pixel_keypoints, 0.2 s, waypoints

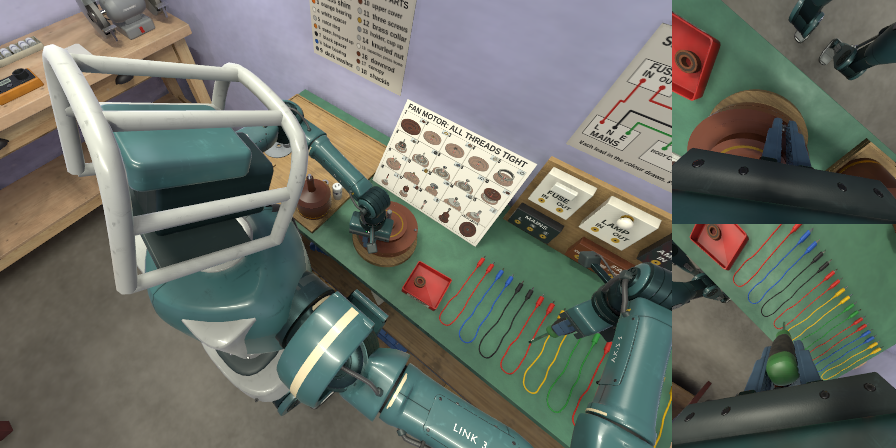R 459 201 629, 3 52 85, 94 -31 16, 29. L 98 57 941, 3 52 85, -96 -23 17, 8. Base. Camera 928, -3 -52 -85

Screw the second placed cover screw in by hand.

R772623499725652503734647496 L535494499529524501534529499
